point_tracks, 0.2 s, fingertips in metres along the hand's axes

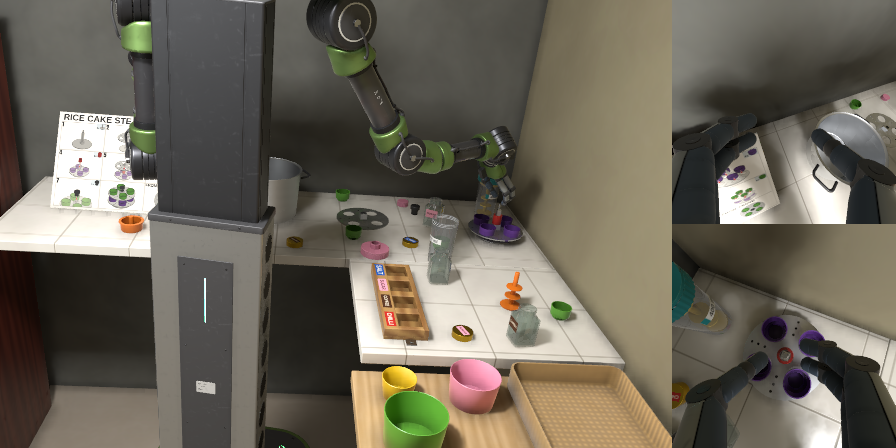R 507 -86 1924, 37 74 56, 49 36 -79, 34, tips 0 -26 145, 12 25 147, -12 25 147. L -399 -376 1877, 25 32 91, 92 23 -33, 60, tips 0 39 145, 12 -38 147, -12 -38 146. Base. Camera 1708, 8 -91 -41
0: (490.5, 164.3, 1.856)
1: (493.3, 192.3, 1.945)
2: (505.5, 198.1, 1.902)
3 thumb: (0.000, -0.026, 0.145)
4 index: (0.012, 0.025, 0.147)
5 middle: (-0.012, 0.025, 0.147)
10: (183.9, 77.0, 1.767)
11: (213.9, 100.4, 1.864)
12: (191.5, 96.1, 1.890)
13 thumb: (0.000, 0.039, 0.145)
14 index: (0.012, -0.038, 0.147)
15 middle: (-0.012, -0.038, 0.146)
base: (0.000, 0.000, 0.000)

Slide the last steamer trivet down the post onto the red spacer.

0: (486.7, 163.4, 1.857)
1: (489.2, 191.5, 1.947)
2: (501.8, 197.6, 1.902)
3 thumb: (0.000, -0.028, 0.145)
4 index: (0.012, 0.027, 0.147)
5 middle: (-0.012, 0.027, 0.147)
10: (183.9, 77.0, 1.767)
11: (213.9, 100.4, 1.864)
12: (191.4, 96.1, 1.890)
